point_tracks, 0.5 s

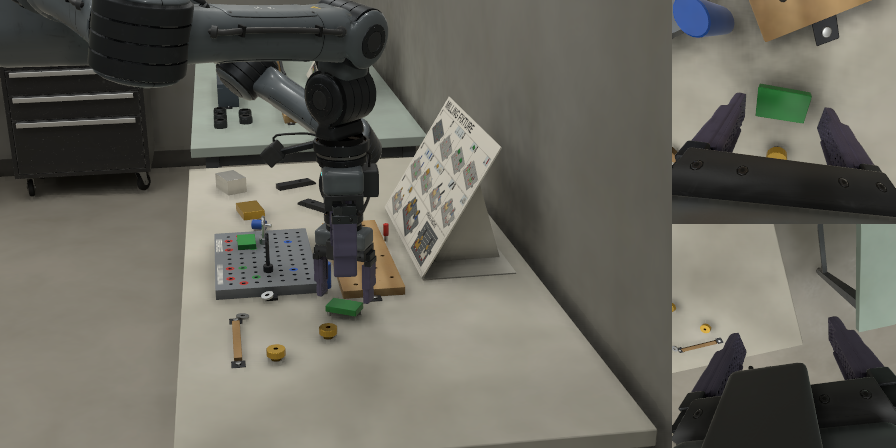R 9 36 1275, 2 93 35, 4 35 -93, 94. L 17 122 1779, 2 94 35, 92 12 -37, 80. Base. Camera 793, -2 -93 -35
0: (340.6, 162.2, 1.233)
1: (340.1, 234.4, 1.328)
2: (344.5, 267.7, 1.222)
10: (342.9, 228.7, 1.737)
11: (369.8, 294.4, 1.760)
12: (318.9, 286.4, 1.798)
base: (0.000, 0.000, 0.000)

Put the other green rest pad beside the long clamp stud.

0: (340.5, 162.2, 1.232)
1: (340.0, 234.4, 1.328)
2: (344.5, 267.7, 1.222)
10: (342.7, 241.1, 1.745)
11: (369.3, 306.3, 1.768)
12: (318.8, 298.1, 1.806)
